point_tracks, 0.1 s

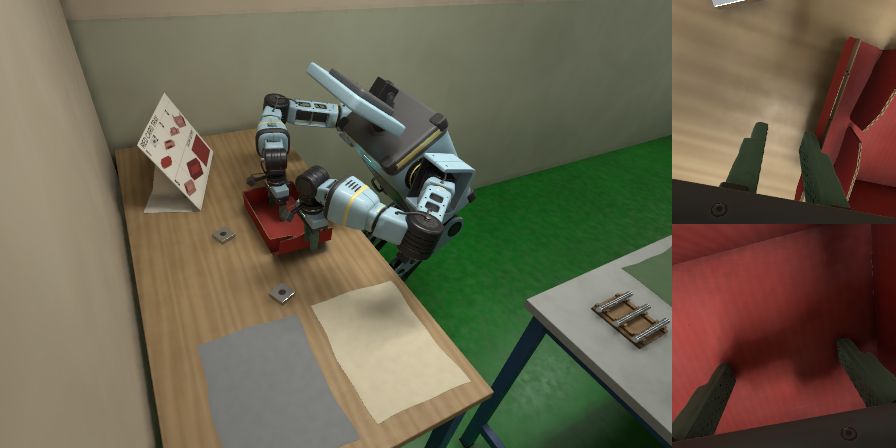R -209 -49 1422, -6 77 63, -46 -58 67, 90. L -74 51 1180, -6 78 63, -47 -58 67, 29. Base. Camera 1688, 6 -77 -63
0: (275.4, 181.0, 1.347)
1: (282.2, 218.0, 1.386)
2: (270.9, 200.8, 1.459)
10: (310.9, 207.6, 1.105)
11: (306.5, 235.1, 1.197)
12: (313.6, 245.2, 1.164)
base: (0.000, 0.000, 0.000)

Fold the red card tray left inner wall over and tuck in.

0: (275.4, 183.8, 1.353)
1: (282.6, 220.5, 1.393)
2: (271.3, 203.1, 1.466)
10: (307.4, 203.1, 1.108)
11: (304.3, 230.0, 1.203)
12: (312.1, 240.8, 1.167)
